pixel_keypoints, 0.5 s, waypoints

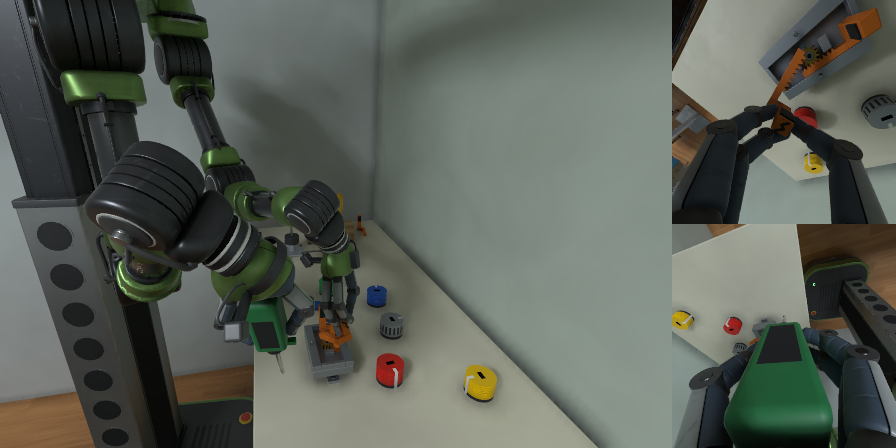R -88 138 452, 3 74 67, -100 6 -2, 36, tips 0 -27 145, 12 26 146, -12 26 146. L 17 183 668, 9 99 12, 52 -15 84, 0, tips 0 11 143, 12 -14 147, -12 1 142. Base. Camera 538, 0 -94 -34

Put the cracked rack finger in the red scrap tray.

R416564500448651499418654500t500528489i500475491m500476492 L499525626524598590527597597t500489495i500517493m500502499 B500500500
